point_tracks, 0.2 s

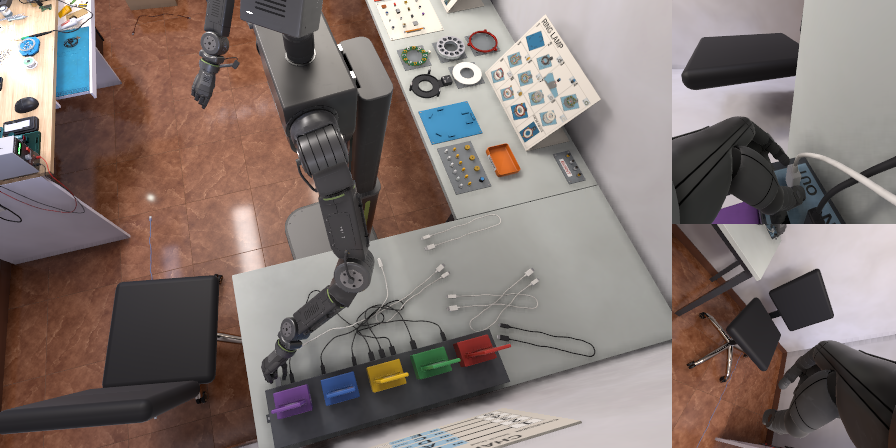R -454 -424 1327, -42 30 86, -11 92 -38, 15, tips 13 20 105, 13 59 105, 6 37 62, -8 34 55, -18 33 50. L -182 480 1189, 17 91 39, 97 -22 7, 16, tips 13 -19 105, 13 -59 106, 6 -36 62, -8 -34 53, -18 -32 49. Base. Camera 2103, -1 -38 -93
0: (208.7, 79.0, 1.225)
1: (205.2, 96.6, 1.334)
2: (202.7, 104.7, 1.321)
3: (0.013, 0.020, 0.105)
4: (0.013, 0.059, 0.105)
5: (0.006, 0.037, 0.062)
6: (-0.008, 0.034, 0.055)
7: (-0.018, 0.033, 0.050)
10: (266.8, 347.6, 1.142)
11: (281.8, 376.4, 1.190)
12: (270.5, 379.2, 1.187)
13: (0.013, -0.019, 0.105)
14: (0.013, -0.059, 0.106)
15: (0.006, -0.036, 0.062)
16: (-0.008, -0.034, 0.053)
17: (-0.018, -0.032, 0.049)
base: (0.000, 0.000, 0.000)

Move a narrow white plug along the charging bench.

5: (0.006, 0.036, 0.061)
7: (-0.018, 0.033, 0.049)
10: (266.8, 347.7, 1.142)
11: (281.8, 376.5, 1.190)
12: (270.6, 379.3, 1.187)
15: (0.006, -0.036, 0.061)
16: (-0.008, -0.034, 0.055)
17: (-0.018, -0.033, 0.049)
